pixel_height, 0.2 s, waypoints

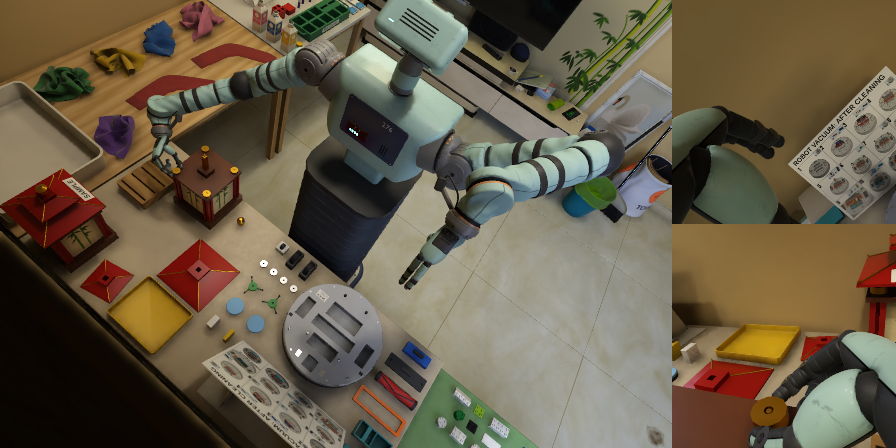R -285 1129 796, 67 58 -46, -57 0 -82, 12, tips 13 21 104, 13 56 105, 5 36 62. L 320 679 323, 0 100 0, 60 1 80, 81, tips 13 10 103, 18 -89 104, 3 -90 105. Base. Camera 1320, 19 85 50, 98 -22 0

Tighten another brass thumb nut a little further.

R174169191500500500488t500508498i501492498m500500499 L416264640 B500500500
